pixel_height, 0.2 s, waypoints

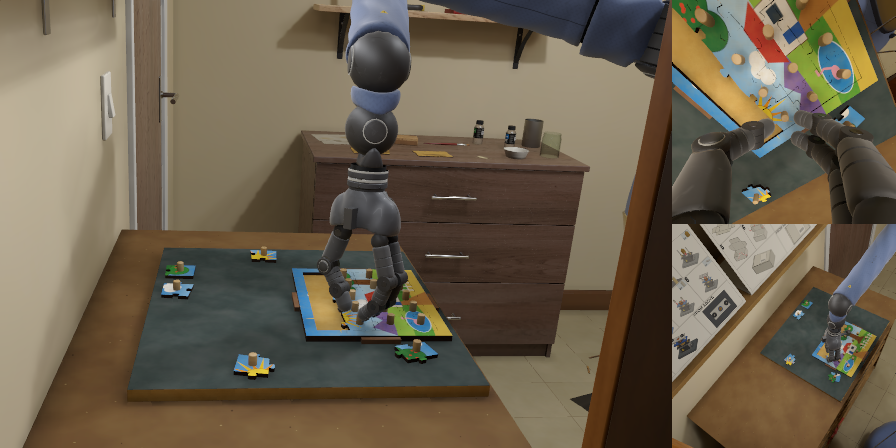R 64 444 1015, 0 99 -10, 84 -6 -54, 23, tips 0 -24 177, 15 22 178, -15 21 178. Base. Camera 510, 2 30 95, 100 -7 0

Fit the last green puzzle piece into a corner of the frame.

R350292076501488500500t500500500i500500500m500501501 B500500500
